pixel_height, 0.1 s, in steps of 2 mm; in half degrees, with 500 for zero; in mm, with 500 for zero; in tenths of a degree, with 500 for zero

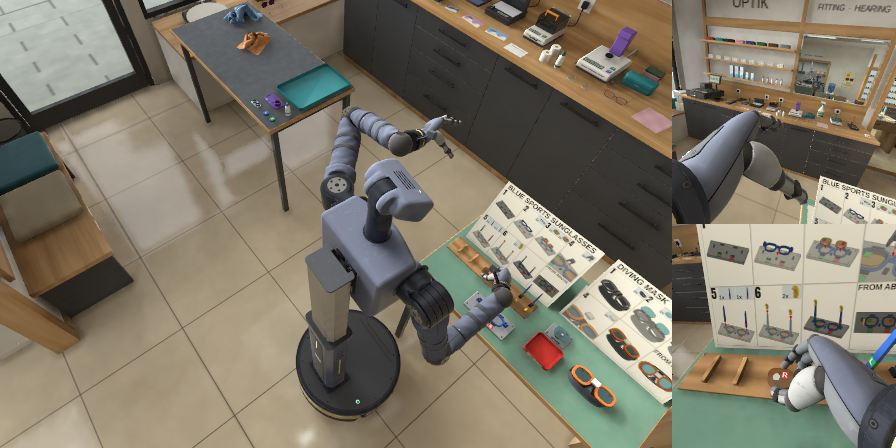R 630 1490 762, -29 77 57, 89 -1 46, 18, tips 15 24 124, 15 70 125, 7 44 67, -9 40 60, -21 39 54. L 396 969 985, 82 57 1, -24 36 -90, 96, tips 15 12 123, 21 -106 124, 4 -106 125, -13 -107 122, -28 -104 102. Base. Camera 2372, 1 83 55, 100 -1 0

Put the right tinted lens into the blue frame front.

R489272447500500500486t501508498i501492499m500500497r499501497l500501498 L453138701
